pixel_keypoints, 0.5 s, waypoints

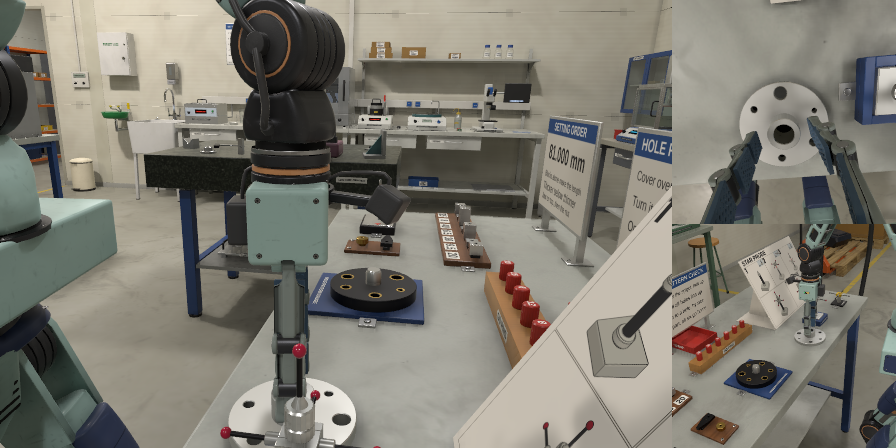R -39 138 428, -1 96 27, 2 27 -96, 60. Base. Camera 301, 2 -96 -26

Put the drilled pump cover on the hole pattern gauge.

R454566512459712510454790511 B500500500
